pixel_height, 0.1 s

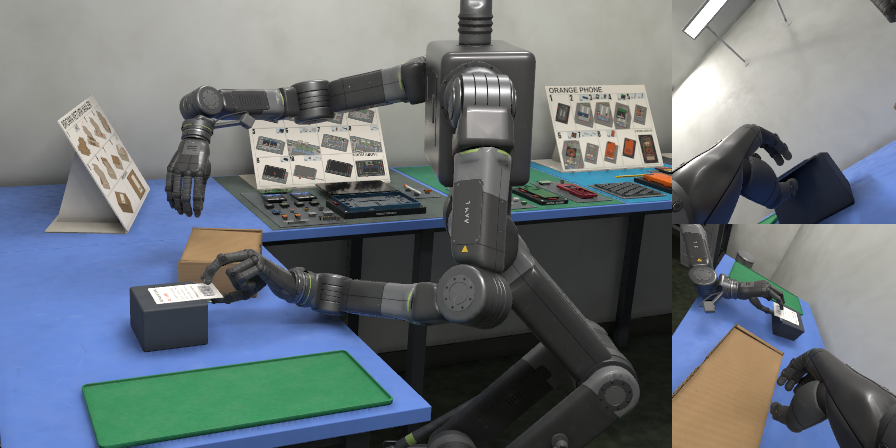R -264 482 1753, 0 100 -1, -8 -1 -100, 24, tips 15 27 124, 21 66 125, 4 66 125, -12 67 122, -28 69 109. L -191 544 1462, -86 34 -37, 31 94 14, 26, tips 15 -26 124, 23 -68 126, 6 -68 125, -10 -41 66, -21 -39 60. Base. Camera 623, 1 28 96, 100 -4 0

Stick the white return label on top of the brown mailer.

R196207141500500500499t499501501i500500500m500500500r500500500l500500500 L213286079500500500499t500499500i500502500m500502500l500500500 B500500500
